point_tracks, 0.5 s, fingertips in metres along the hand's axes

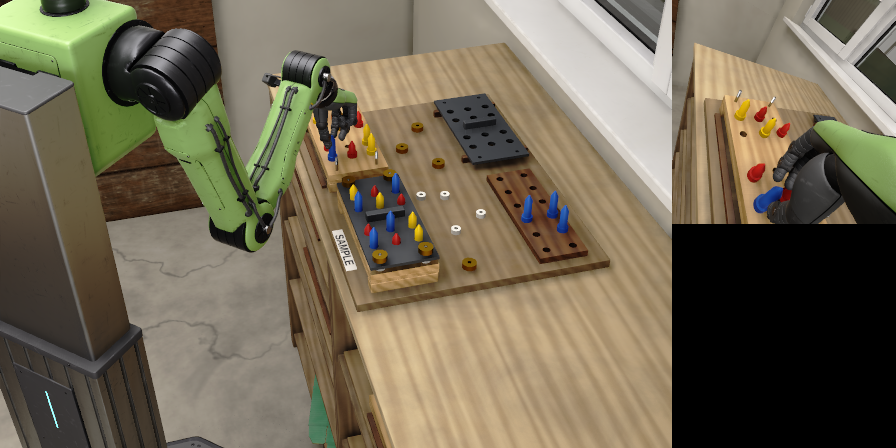R -6 -170 1799, 3 80 60, 51 -53 68, 21, tips 15 29 125, 24 65 125, 6 65 125, -10 40 66. Base. Camera 1060, -4 -80 -60
0: (329.8, 81.7, 1.727)
1: (326.8, 141.2, 1.785)
2: (337.5, 131.4, 1.813)
3 thumb: (0.015, 0.029, 0.125)
4 index: (0.024, 0.065, 0.125)
5 middle: (0.006, 0.065, 0.125)
6 ring: (-0.010, 0.040, 0.066)
base: (0.000, 0.000, 0.000)

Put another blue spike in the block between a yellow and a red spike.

0: (370.6, 85.3, 1.689)
1: (363.3, 144.9, 1.751)
2: (379.2, 137.1, 1.771)
6 ring: (-0.010, 0.040, 0.065)
